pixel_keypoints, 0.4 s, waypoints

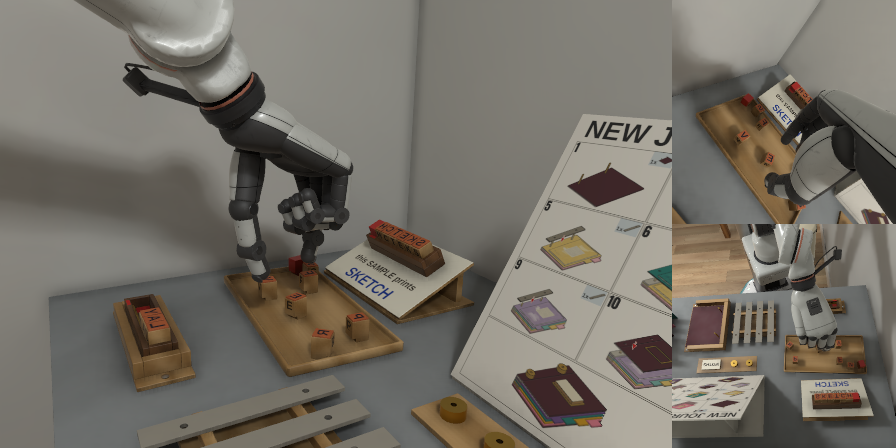R -61 38 626, 0 96 28, 68 -21 71, 34, tips 21 28 176, 21 105 178, 9 62 105, -14 57 94, -31 55 85. Base. Camera 295, 2 -96 -27

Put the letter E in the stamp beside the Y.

R455418513441572512475553517t500500500i500499500m500500500r500500500l500500500 B500500500
